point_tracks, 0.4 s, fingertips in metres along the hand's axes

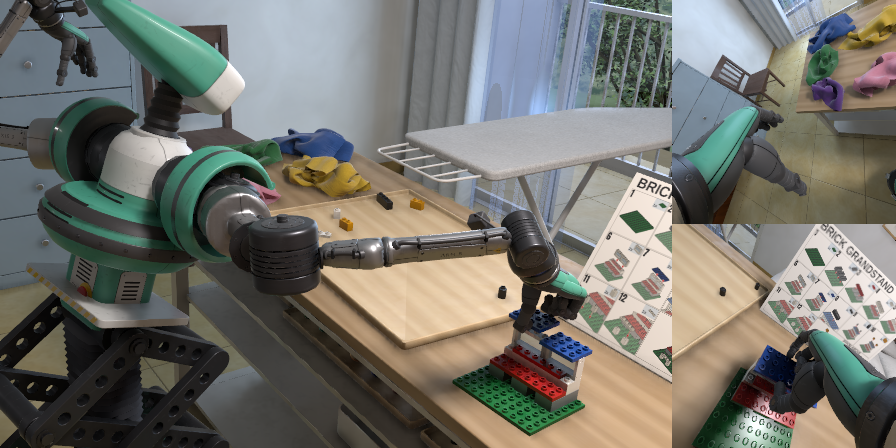R 320 159 1262, -7 87 48, 79 -24 56, 27, tips 16 19 107, 16 76 108, 6 45 63, -10 43 56, -22 41 51. L -591 -337 1828, -7 92 38, -35 33 -88, 96, tips 15 12 123, 21 -106 124, 4 -106 125, -13 -107 122, -28 -104 102. Base. Camera 719, 5 -92 -39
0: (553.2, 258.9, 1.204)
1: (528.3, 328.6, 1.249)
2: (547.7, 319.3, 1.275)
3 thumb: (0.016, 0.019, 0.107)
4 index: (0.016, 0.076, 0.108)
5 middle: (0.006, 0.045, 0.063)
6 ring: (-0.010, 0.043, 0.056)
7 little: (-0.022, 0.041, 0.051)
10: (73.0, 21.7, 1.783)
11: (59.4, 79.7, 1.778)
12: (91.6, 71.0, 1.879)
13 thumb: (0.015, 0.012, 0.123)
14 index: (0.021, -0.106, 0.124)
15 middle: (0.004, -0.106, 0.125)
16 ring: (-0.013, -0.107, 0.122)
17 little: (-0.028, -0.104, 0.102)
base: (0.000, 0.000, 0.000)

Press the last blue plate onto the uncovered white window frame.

0: (554.7, 261.5, 1.205)
1: (531.7, 329.2, 1.254)
2: (544.6, 323.0, 1.272)
3 thumb: (0.017, 0.025, 0.105)
4 index: (0.017, 0.069, 0.106)
6 ring: (-0.010, 0.043, 0.055)
7 little: (-0.021, 0.041, 0.051)
10: (72.9, 21.7, 1.783)
11: (59.3, 79.7, 1.778)
12: (91.6, 71.0, 1.879)
